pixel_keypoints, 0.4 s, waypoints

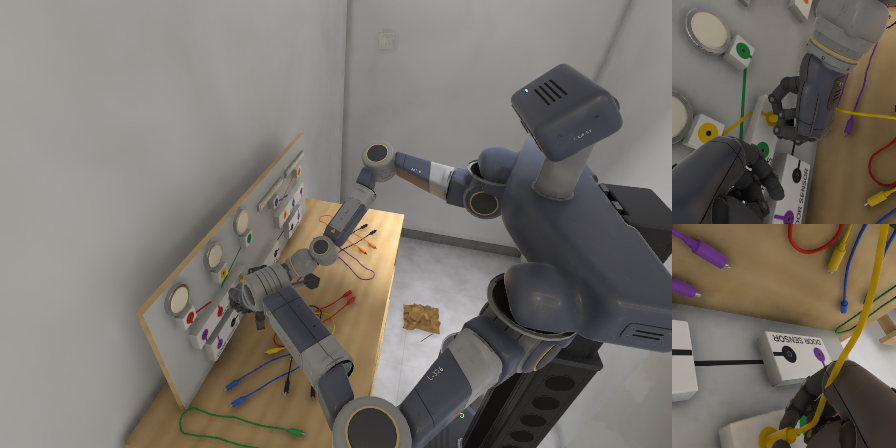R -250 158 975, -98 -13 11, -15 98 -14, 1, tips 18 34 107, 18 56 109, 6 45 63, -10 43 56, -22 41 51. L -186 217 833, -15 83 54, 42 55 -72, 11, tips 17 -28 106, 18 -65 108, 7 -43 74, -10 -40 66, -21 -40 59. Base. Camera 878, 2 -80 -59

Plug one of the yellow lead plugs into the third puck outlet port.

R451597499410579499407594498t500497500i501502500r500500500l501499501 L421581499422648496417630502t500500500i500500500m500500500r500500500l500500500 B500500500
